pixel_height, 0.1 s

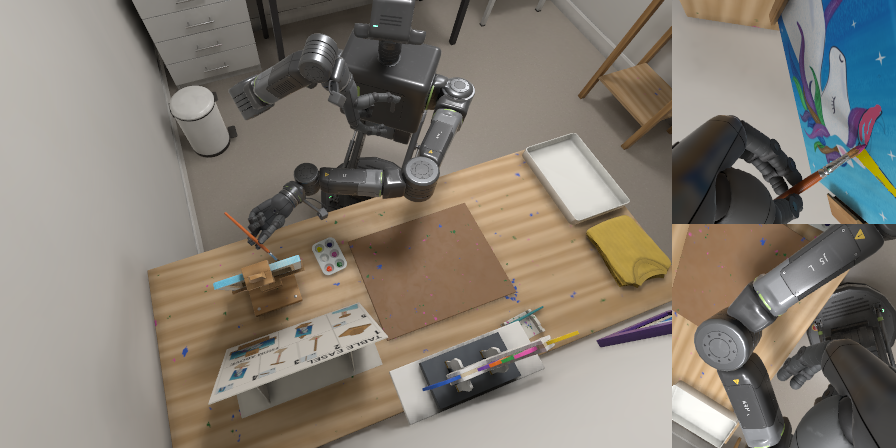R 119 685 615, 94 30 13, -28 94 -19, 72, tips 15 3 124, 24 90 126, 6 90 125, -10 41 66, -21 40 59. L -196 839 351, -21 -47 -86, 77 -63 15, 4, tips 15 -36 124, 24 -55 125, 6 -55 125, -10 -43 56, -22 -42 51. Base. Camera 1145, -1 90 43, 100 1 0

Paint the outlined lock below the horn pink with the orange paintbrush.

R386114460500500500501t500499500i500500500m500500500l500500500 L257237308500500500496t501491498i499504499m500504498r500500500l500500500 B500500500
